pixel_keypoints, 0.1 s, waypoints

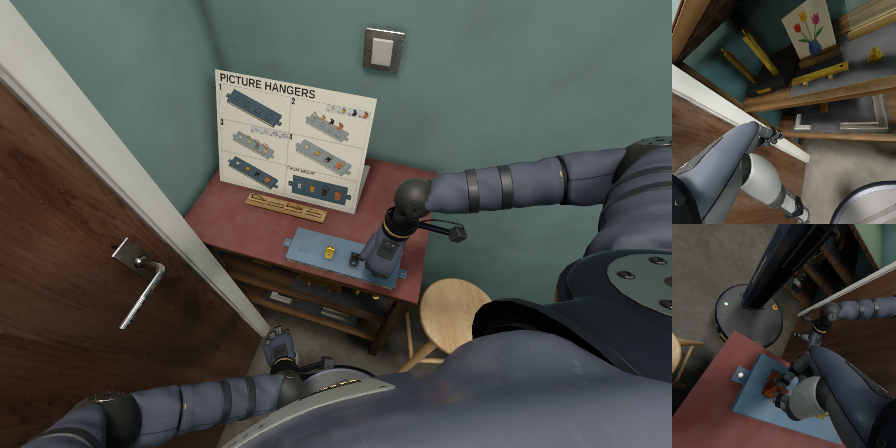R 108 90 688, 0 19 98, -44 88 -17, 0, tips 15 36 124, 18 52 125, 7 45 63, -10 43 56, -22 42 51. L -130 365 829, 0 54 84, 37 78 -50, 96, tips 15 12 123, 21 -106 124, 4 -106 125, -13 -107 122, -28 -104 102. Base. Head -21 57. Camera 1536, 0 -54 -84

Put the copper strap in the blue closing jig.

R554550500547548501541563499t500496500i498508500m500498506r501497505l501498503 L448677500 B501500500 E505496
